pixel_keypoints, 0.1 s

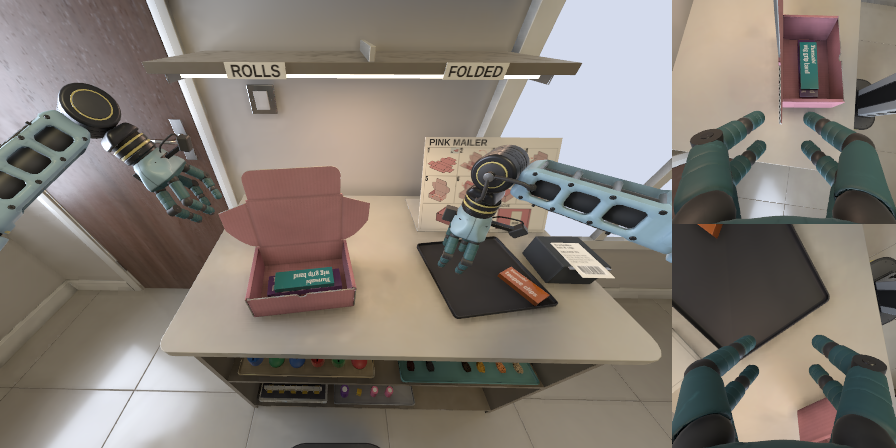R 274 72 525, -1 75 67, -47 58 -66, 58, tips 19 -37 131, 19 37 131, -19 37 131, -19 -37 131. L -285 -41 493, 50 62 61, 12 64 -76, 39, tips 18 28 131, 19 -28 131, -19 -28 131, -19 28 131. Base. Head 0 41. Camera 523, 0 -75 -66

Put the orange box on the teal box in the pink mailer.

R677493507656538496644564516t500500500i500500500m500500500r500500500 L316407500366482506374460495t500499500i500501499m500501500r500500500 B500500500 E501500
